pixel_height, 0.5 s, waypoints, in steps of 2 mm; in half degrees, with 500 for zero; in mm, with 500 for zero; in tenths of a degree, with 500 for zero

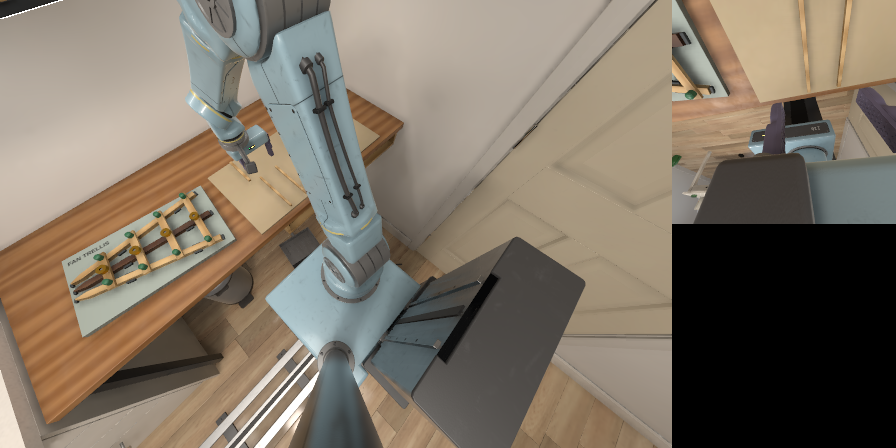R -246 494 420, 0 100 0, 70 0 71, 72. Base. Camera 1546, 0 90 44, 100 0 0

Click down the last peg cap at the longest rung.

done
